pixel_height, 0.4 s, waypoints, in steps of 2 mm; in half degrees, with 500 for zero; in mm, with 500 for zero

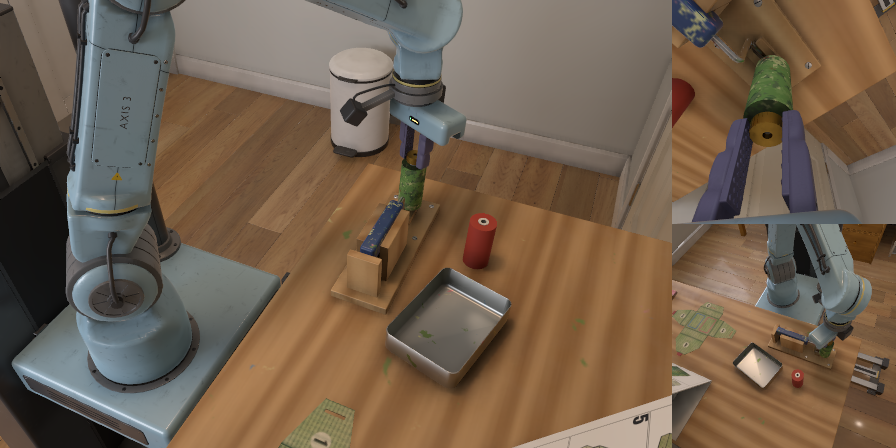R 98 481 685, -1 100 -1, -61 0 79, 23. Camera 1419, -1 67 74, 100 1 0

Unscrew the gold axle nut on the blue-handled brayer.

R407151470501407500477
